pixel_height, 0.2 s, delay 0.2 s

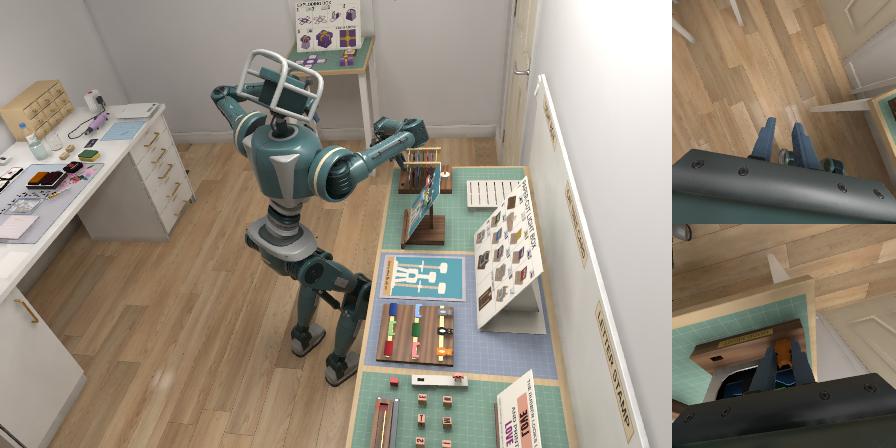R 120 1233 1774, 35 94 0, 17 -6 98, 21. L -238 1069 1963, 28 92 28, 70 0 -71, 24. Base. Camera 1283, -9 65 76, 99 13 0

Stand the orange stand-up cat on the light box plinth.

R403166044498500501479 L313117215 B500500500
